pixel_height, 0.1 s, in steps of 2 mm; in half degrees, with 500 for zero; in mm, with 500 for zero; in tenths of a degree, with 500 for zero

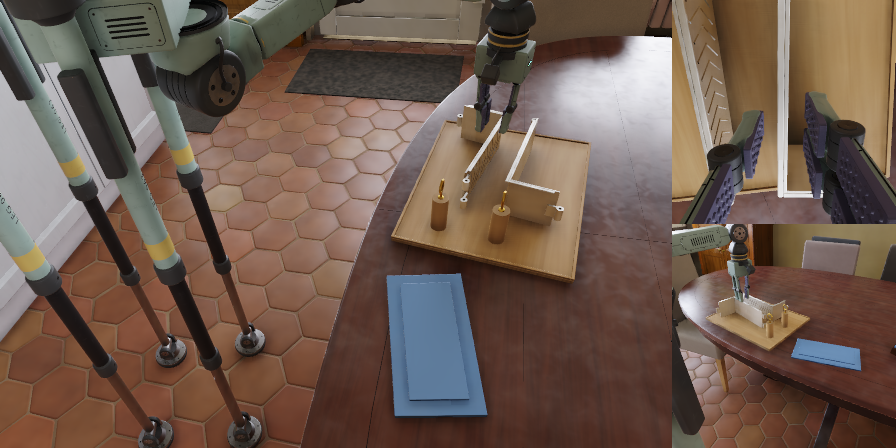R 249 554 822, -1 100 -1, -86 0 52, 27. Base. Camera 1431, -5 69 72, 100 7 0

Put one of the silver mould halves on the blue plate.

R492124434500501500500
